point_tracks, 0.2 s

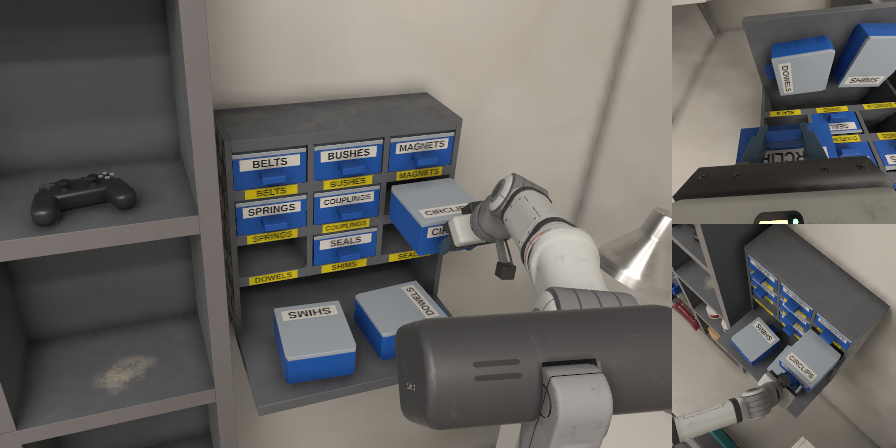R 222 40 1132, -23 33 92, -95 14 -29, 44. Base. Camera 868, 3 -86 -51
0: (486.1, 223.5, 1.022)
1: (471.6, 242.1, 1.141)
2: (440.7, 247.4, 1.122)
base: (0.000, 0.000, 0.000)

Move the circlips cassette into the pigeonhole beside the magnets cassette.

0: (483.1, 220.9, 1.029)
1: (466.2, 240.2, 1.146)
2: (440.8, 244.4, 1.131)
